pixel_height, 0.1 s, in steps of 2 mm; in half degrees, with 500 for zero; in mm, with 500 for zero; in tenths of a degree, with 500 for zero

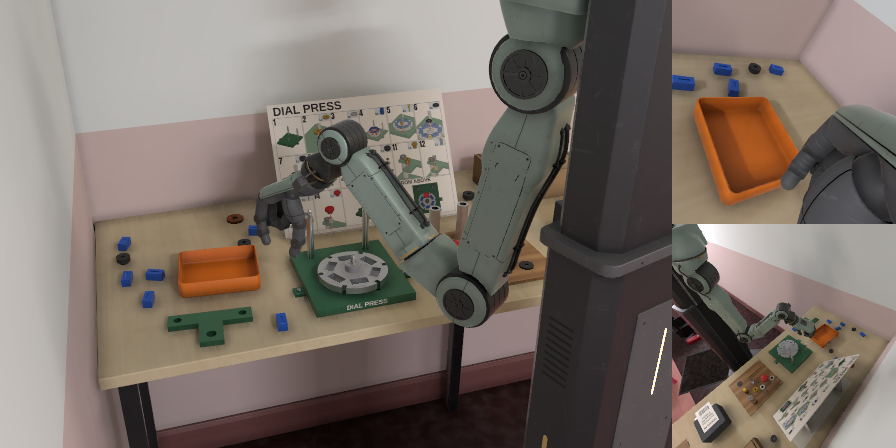R -120 711 1259, -8 99 -9, -77 0 63, 34, tips 19 19 149, 19 92 150, 8 52 90, -13 48 80. Base. Camera 1588, -1 47 88, 100 1 0

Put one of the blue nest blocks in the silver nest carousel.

R252241439496516505495t500502500i500496500m500500500r500500499 B500500500
